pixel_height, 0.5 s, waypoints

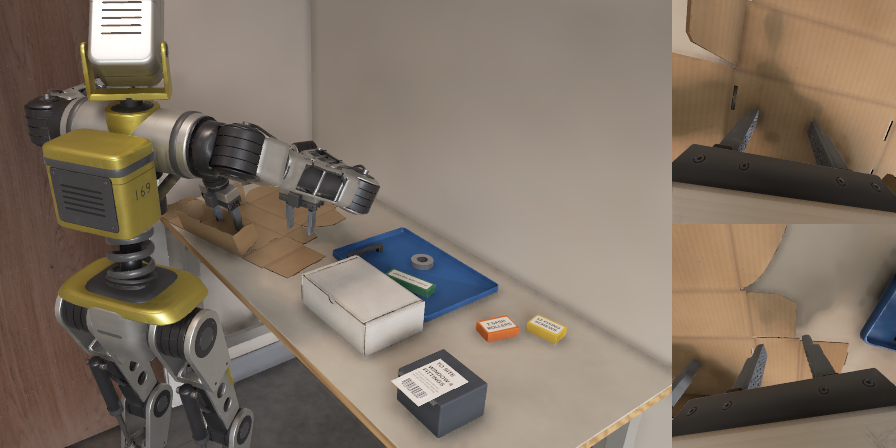R -88 817 1572, -7 100 4, 88 8 -47, 50. L -291 849 1664, 16 97 18, 76 0 -65, 70. Base. Camera 865, 0 46 89, 100 -1 0

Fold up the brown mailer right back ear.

R307229021501517500500 L228224004500500500501
